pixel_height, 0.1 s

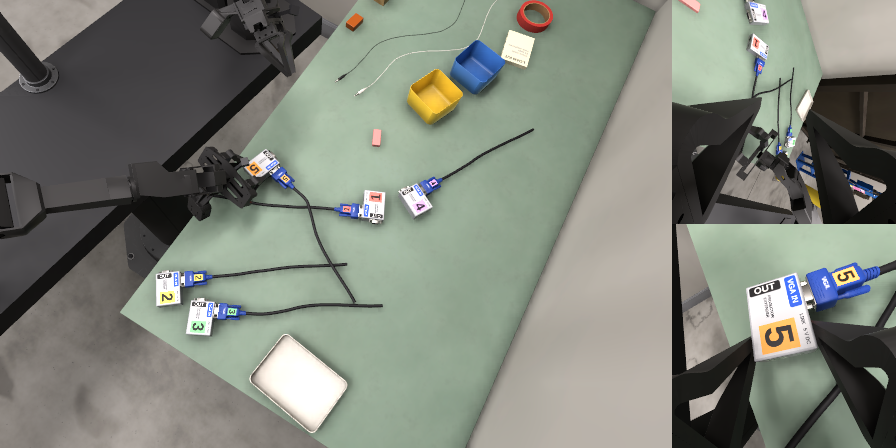R -126 954 456, 50 73 47, 68 0 -73, 49. L -44 708 552, 43 60 -68, -12 -70 -70, 44. Camera 992, 6 94 33, 100 -7 0

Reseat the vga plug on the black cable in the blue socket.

R253174020501501501490 L286068284
